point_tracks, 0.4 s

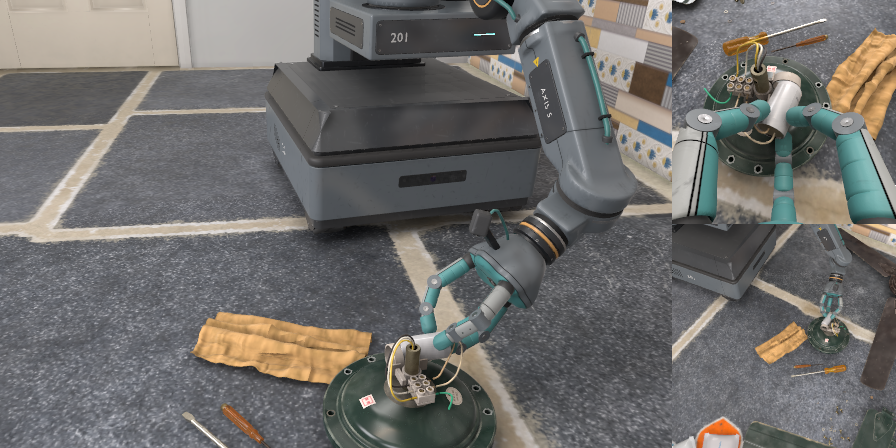R 120 130 675, -74 67 -4, -10 -5 99, 22, tips 0 -23 146, 10 5 143, -20 11 146. Camera 527, 1 -89 -45
0: (510.7, 264.6, 0.680)
1: (442.0, 337.6, 0.654)
2: (431.9, 329.0, 0.696)
3: (0.000, -0.023, 0.146)
4: (0.010, 0.005, 0.143)
5: (-0.020, 0.011, 0.146)

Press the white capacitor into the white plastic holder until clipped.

0: (510.2, 276.4, 0.704)
1: (442.3, 340.0, 0.666)
2: (431.1, 333.3, 0.692)
3: (-0.001, 0.000, 0.133)
4: (0.008, 0.003, 0.141)
5: (0.002, -0.014, 0.127)
